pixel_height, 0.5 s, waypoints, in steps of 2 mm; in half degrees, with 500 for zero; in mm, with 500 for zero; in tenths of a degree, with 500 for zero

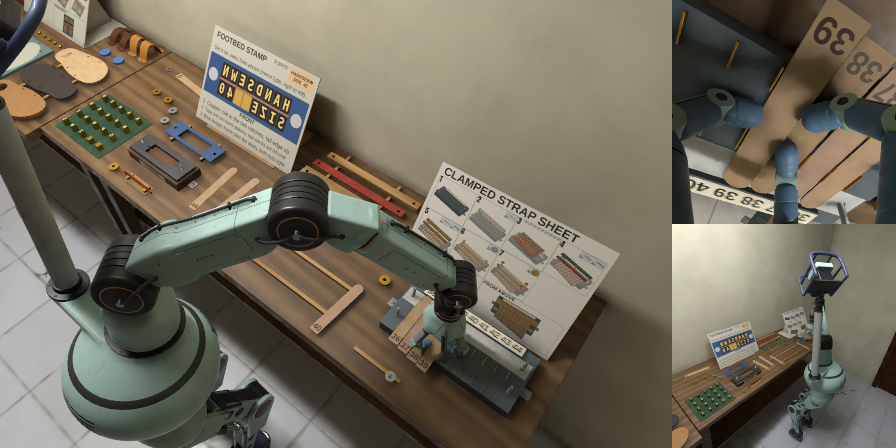R 232 1101 514, 0 100 0, -77 0 64, 28, tips 0 -25 133, 18 12 131, -16 12 131. Base. Camera 1954, 0 79 61, 100 0 0

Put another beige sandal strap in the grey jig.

R436341427500500500519t500493500i509504501m489504501 B500500500
